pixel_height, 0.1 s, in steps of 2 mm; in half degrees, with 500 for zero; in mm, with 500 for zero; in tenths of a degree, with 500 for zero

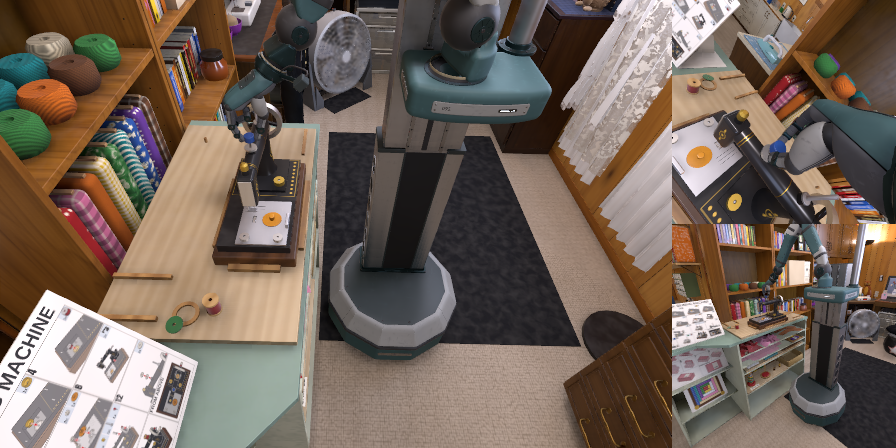R -177 475 667, -2 100 -1, -97 -2 -24, 7, tips 16 31 124, 15 62 125, 7 45 63. Base. Camera 1606, 2 75 66, 100 -2 0

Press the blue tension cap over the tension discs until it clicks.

R248135565500500500493t502515495i502485495m500500500 B500500500
